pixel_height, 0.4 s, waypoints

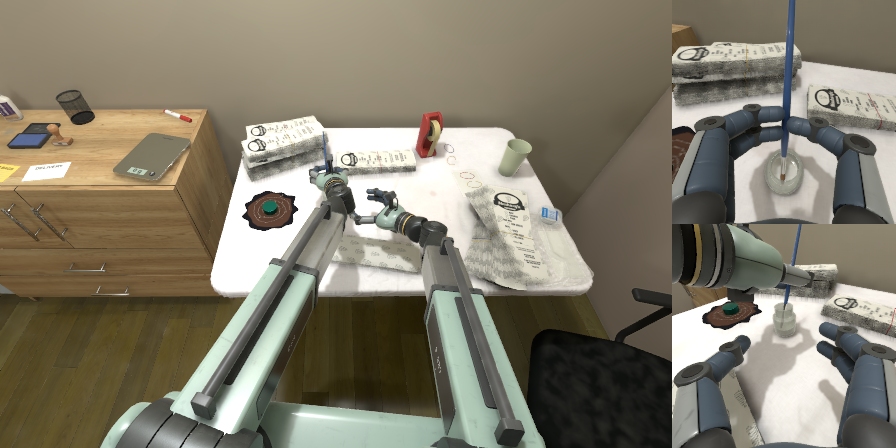R 72 721 668, -68 26 69, 71 0 70, 75, tips 0 -47 145, 12 46 146, -12 45 146. L -30 703 792, -18 39 90, 98 1 19, 2, tips 0 11 130, 12 -8 131, -12 -8 131. Camera 809, 0 77 63, 100 0 0

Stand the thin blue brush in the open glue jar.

R360202087500500500501t500500500i500500500m500500500 L325170101500500500498t500496498i500503498m500504498
